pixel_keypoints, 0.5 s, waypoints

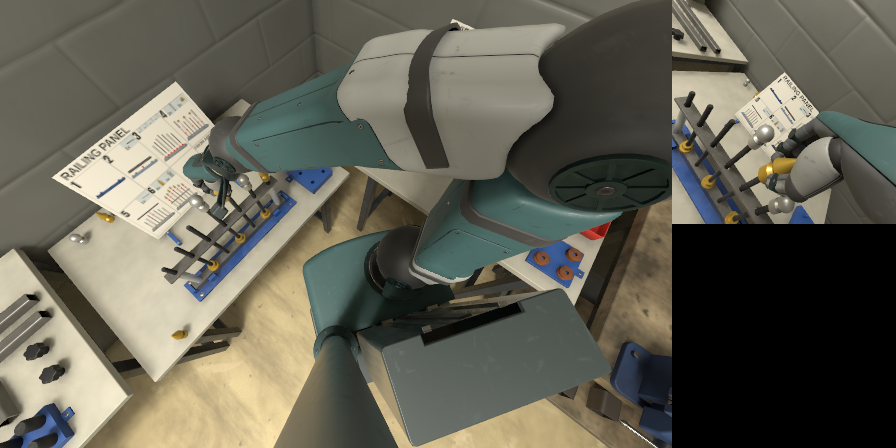R -256 -73 543, -5 33 94, -92 -39 8, 12, tips 15 32 124, 23 59 125, 6 59 126. Base. Camera 814, 0 -36 -93

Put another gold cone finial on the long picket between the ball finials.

R347384521380434519373430517t500509498i499496499m500494498 B500500500
